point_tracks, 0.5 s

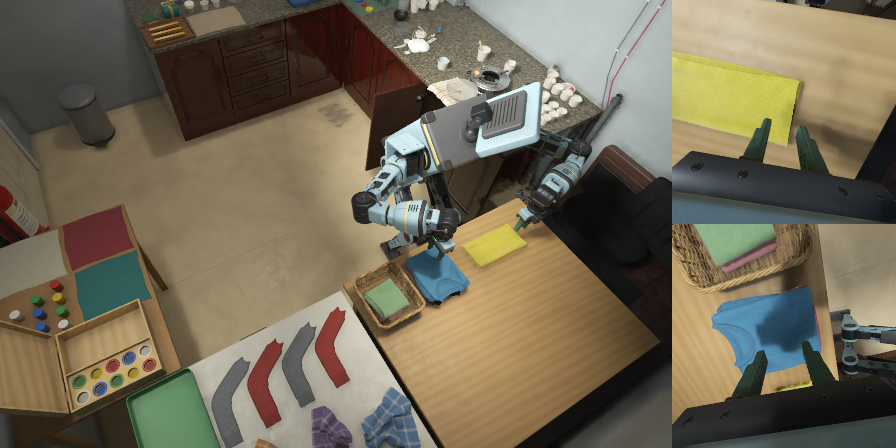R 380 108 1662, -2 56 83, -45 -75 50, 48. L 797 12 1866, -13 60 79, 89 -28 36, 35. Base. Camera 2361, 3 -56 -83
0: (440.9, 234.3, 1.563)
1: (438.9, 258.2, 1.645)
2: (429.0, 244.4, 1.679)
10: (533.3, 208.4, 1.771)
11: (524.4, 224.1, 1.876)
12: (515.0, 227.7, 1.856)
base: (0.000, 0.000, 0.000)

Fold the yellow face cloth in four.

0: (439.2, 235.7, 1.559)
1: (437.2, 259.5, 1.642)
2: (427.2, 245.6, 1.676)
10: (533.7, 209.3, 1.773)
11: (524.3, 224.8, 1.878)
12: (515.3, 228.8, 1.857)
